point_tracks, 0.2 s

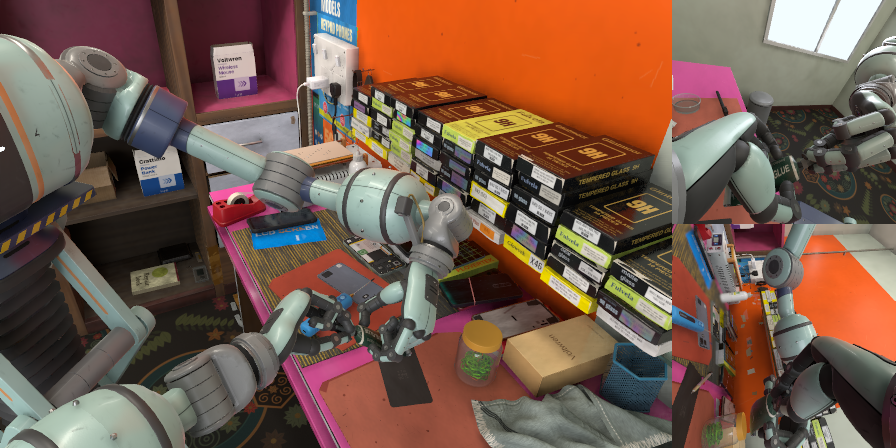R 9 147 667, 82 27 50, 0 -88 48, 0, tips 15 39 124, 24 50 125, 6 49 125, -10 43 57. L 39 166 690, -75 60 27, -23 -63 75, 18, tips 17 -23 107, 17 -69 108, 6 -44 69, -10 -41 62. Camera 671, 0 -85 -53
0: (263.4, 313.9, 0.607)
1: (341.5, 336.8, 0.662)
2: (341.5, 322.5, 0.672)
3: (0.015, 0.039, 0.124)
4: (0.024, 0.050, 0.125)
5: (0.006, 0.049, 0.125)
6: (-0.010, 0.043, 0.057)
10: (430.8, 292.6, 0.657)
11: (359.1, 329.1, 0.705)
12: (366.3, 350.7, 0.676)
13: (0.017, -0.023, 0.107)
14: (0.017, -0.069, 0.108)
15: (0.006, -0.044, 0.069)
16: (-0.010, -0.041, 0.062)

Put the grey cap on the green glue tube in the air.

0: (263.7, 313.4, 0.608)
1: (341.3, 337.1, 0.663)
2: (342.3, 322.5, 0.671)
3: (0.016, 0.045, 0.122)
4: (0.023, 0.048, 0.125)
5: (0.006, 0.048, 0.124)
10: (430.9, 292.7, 0.657)
11: (359.5, 329.9, 0.703)
12: (366.2, 349.9, 0.677)
13: (0.017, -0.025, 0.106)
14: (0.017, -0.066, 0.107)
15: (0.006, -0.043, 0.069)
